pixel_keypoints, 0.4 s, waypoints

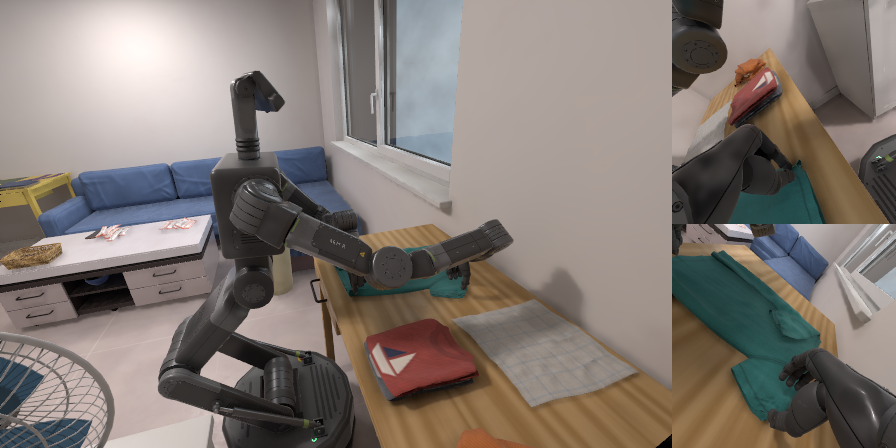R 380 176 949, 7 92 39, -22 -36 90, 42, tips 15 18 125, 21 76 126, 4 74 125, -12 75 122, -27 77 109. L 61 207 976, 7 92 39, -31 -35 88, 0, tips 15 -39 125, 17 -53 126, 6 -45 63, -10 -43 56, -22 -42 51. Base. Camera 1362, -7 -92 -39

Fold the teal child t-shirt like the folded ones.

R623537504625594508615580499t500502500i500498500m500500500r500500500l500500499 L516546500516591504520598496t504466483i506535482m500500500r500500500l500500500 B500500500
